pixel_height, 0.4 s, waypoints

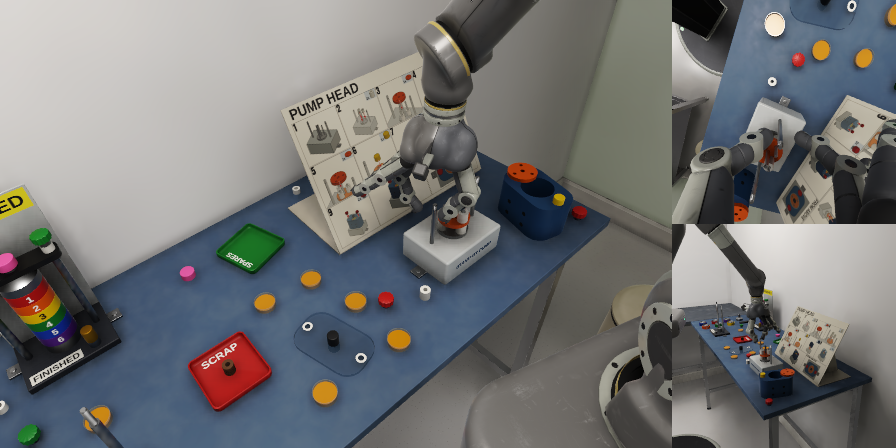R 124 547 628, -4 100 2, -87 -4 49, 28, tips 0 -27 176, 30 124 158, 0 24 178, -30 115 165. Base. Camera 703, -5 68 74, 100 7 0

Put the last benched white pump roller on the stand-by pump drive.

R427256098500514499500t500500500i500501499m500500500r500508493 B500500500
